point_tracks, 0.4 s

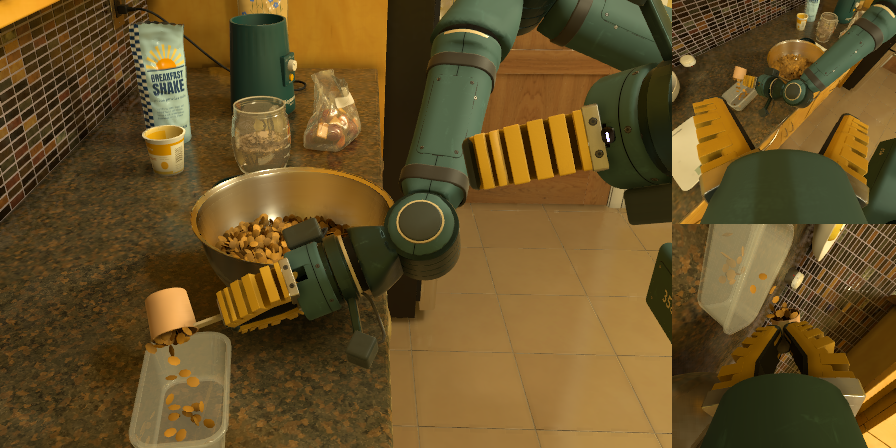R -97 85 647, -93 37 3, -16 -32 -93, 1. L 135 -51 459, -57 8 82, 80 -21 57, 87. Camera 520, -1 -87 -49
0: (349.6, 264.7, 0.643)
1: (238.3, 312.3, 0.656)
2: (231.9, 308.1, 0.637)
10: (709.1, 112.2, 0.361)
11: (576.4, 139.0, 0.490)
12: (478.7, 161.2, 0.429)

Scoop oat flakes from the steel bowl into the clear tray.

0: (349.6, 264.7, 0.643)
1: (236.3, 307.0, 0.656)
2: (234.2, 313.7, 0.637)
10: (709.0, 112.2, 0.361)
11: (576.4, 139.0, 0.490)
12: (478.6, 161.2, 0.429)
